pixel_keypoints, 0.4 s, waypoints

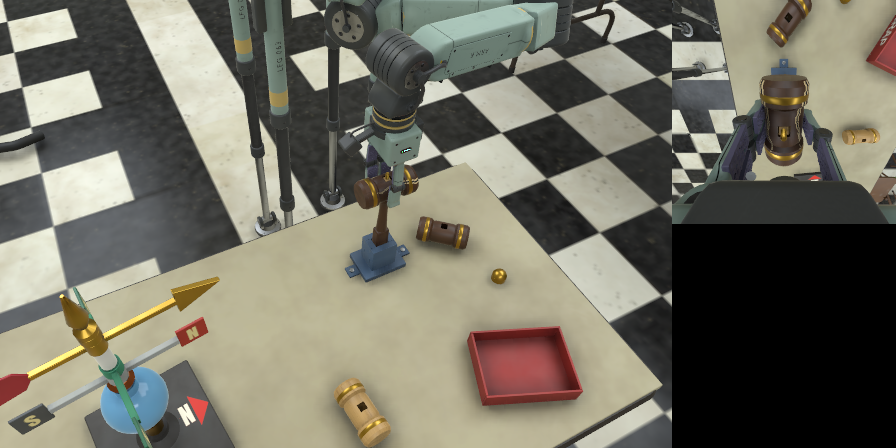R 83 -63 944, -1 63 78, 44 70 -56, 43. Base. Camera 1657, 1 -62 -78

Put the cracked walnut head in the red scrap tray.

R554362500540427497556459502 B499500500
